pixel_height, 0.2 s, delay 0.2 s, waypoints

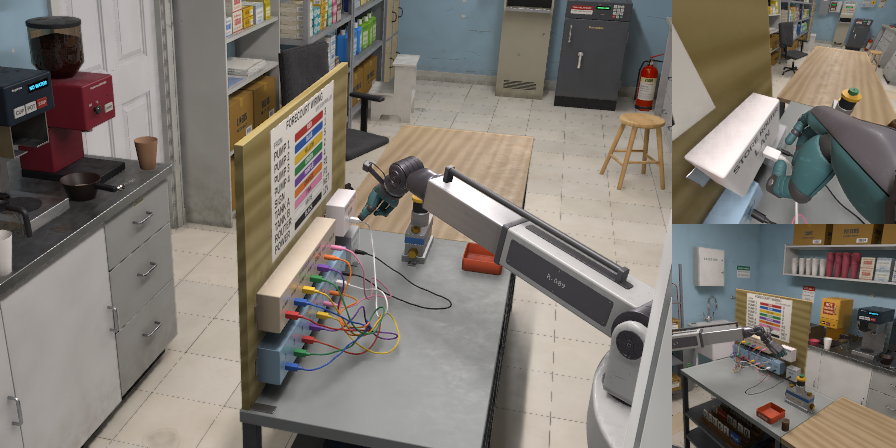R 84 823 1950, -56 83 3, 20 10 97, 11, tips 18 27 104, 18 69 105, 6 37 88, -9 31 78, -18 32 70. Base. Camera 1028, 1 40 92, 100 -2 0

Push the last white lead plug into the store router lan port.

R382197266500500500501t500500500i500500500m500500499r500500499l501500500 B500499500
